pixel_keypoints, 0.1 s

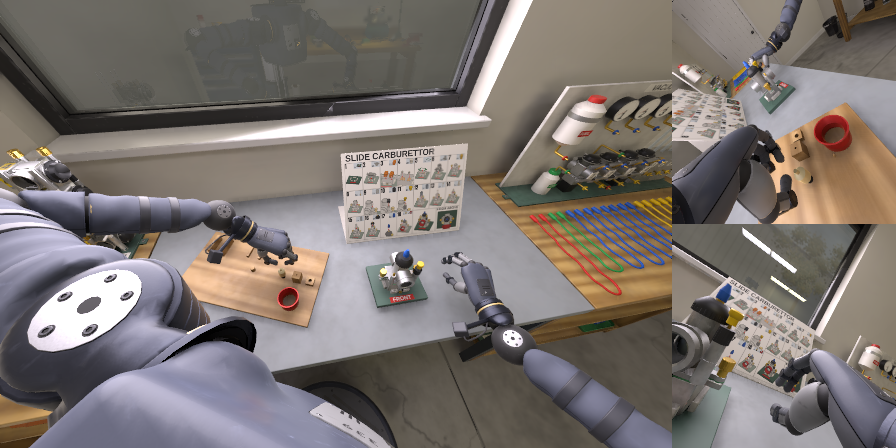R 317 128 637, -16 -5 99, 5 -100 -4, 23, tips 15 28 124, 24 66 125, 6 66 126, -10 40 66, -21 39 60. L -158 119 657, 9 67 74, -99 3 10, 8, tips 17 -30 107, 18 -64 108, 7 -43 74, -10 -40 66, -22 -40 59. Base. Head 32 48. Camera 632, 0 -67 -74

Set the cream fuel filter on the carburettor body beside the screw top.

R643584500t499500500i500501500m499500500r500500500l500500500 L433523501442561500448561502t500500500i500500500m500500500r500500500l501500500 B500500500
